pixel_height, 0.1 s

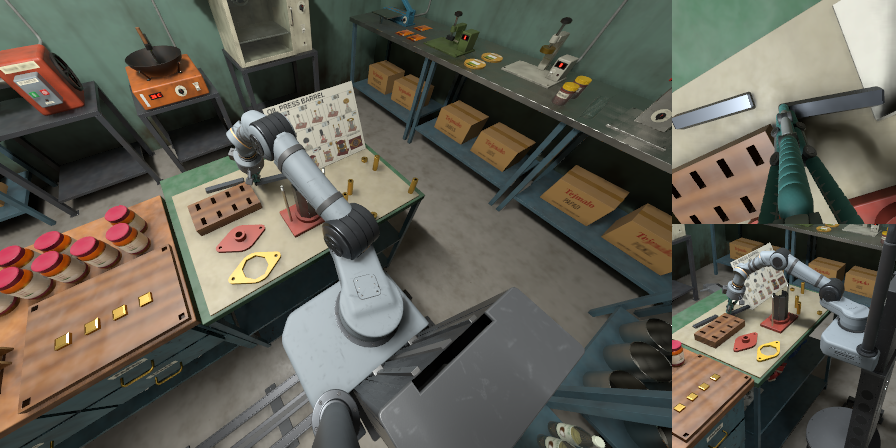R -354 710 713, -20 93 31, 67 -10 74, 3. Base. Camera 746, 0 83 56, 100 0 0

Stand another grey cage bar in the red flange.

R258183025497501499504 B500500500
